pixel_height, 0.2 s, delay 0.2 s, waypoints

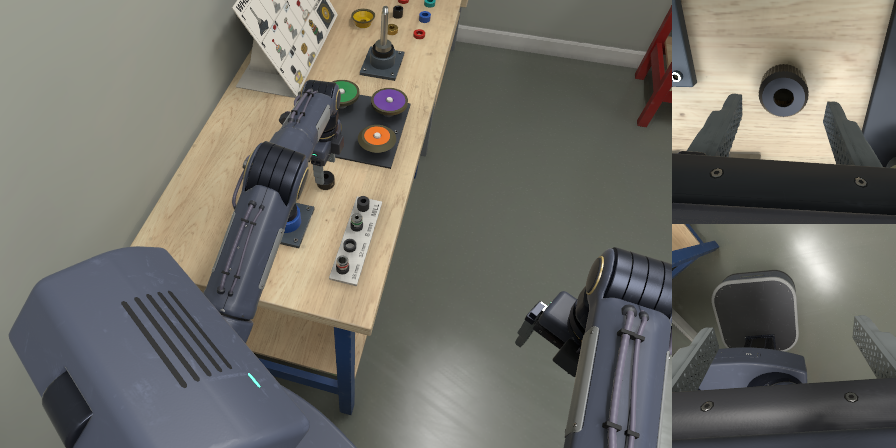R 288 703 257, 0 100 0, 71 0 -71, 110. L -52 972 862, 0 100 0, 35 0 94, 66. Base. Camera 1030, -2 81 58, 100 3 0

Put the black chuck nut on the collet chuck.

R561366327 L325176024500501500500 B500500500
